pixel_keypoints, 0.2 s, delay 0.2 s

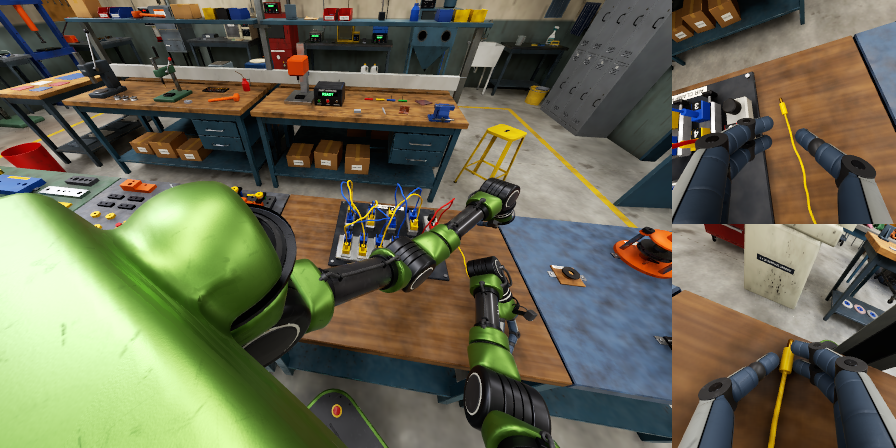R 490 363 647, -4 99 -14, -93 -9 -37, 13, tips 0 -14 144, 12 16 147, -12 16 147. L 517 -12 831, 3 18 98, 88 46 -11, 24, tips 0 21 146, 12 -20 147, -12 -20 147. Base. Head 49 46. Camera 736, 0 -69 -72

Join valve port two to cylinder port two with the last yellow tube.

R664622504669686502664688507t500502501i500494500m500495500 L659483501642497502633491500t500496499i500503499m500503499 E500500
